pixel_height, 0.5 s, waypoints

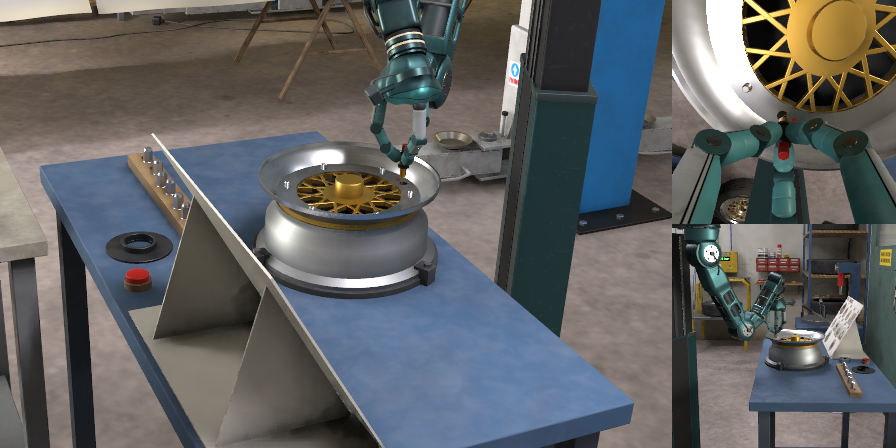R 135 657 1608, 1 100 0, -39 0 92, 6, tips 0 -11 151, 9 5 151, -11 6 152. Base. Camera 813, 2 44 90, 100 -4 0

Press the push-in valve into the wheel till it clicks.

R403155153503500499511t499521487i474486480m528482478 B500500500
